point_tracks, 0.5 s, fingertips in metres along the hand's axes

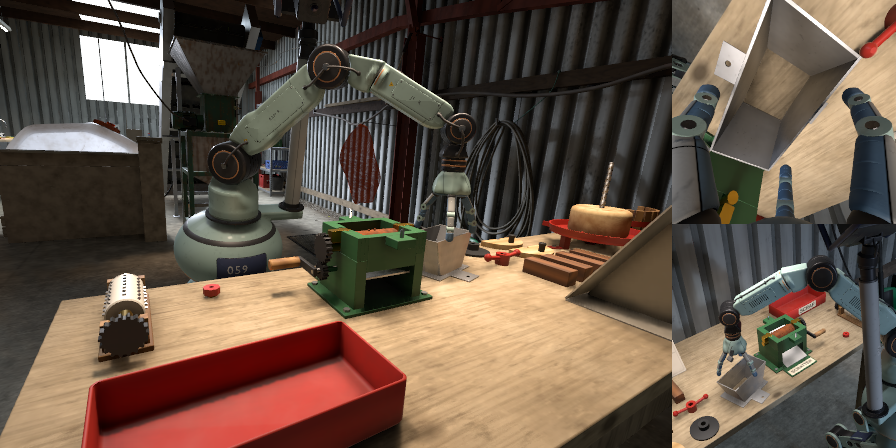R 289 13 906, -4 98 22, 72 18 -67, 142, tips 0 -84 146, 67 40 148, -67 42 148. Base. Camera 314, 5 -97 -22
0: (450.7, 181.9, 0.880)
1: (418.2, 222.4, 0.961)
2: (476.3, 234.1, 0.852)
3 thumb: (0.000, -0.084, 0.146)
4 index: (0.067, 0.040, 0.148)
5 middle: (-0.067, 0.042, 0.148)
base: (0.000, 0.000, 0.000)

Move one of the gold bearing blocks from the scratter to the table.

0: (444.6, 161.1, 0.840)
1: (407.6, 205.7, 0.904)
2: (473.4, 214.1, 0.830)
3 thumb: (0.000, -0.083, 0.147)
4 index: (0.071, 0.042, 0.147)
5 middle: (-0.071, 0.041, 0.147)
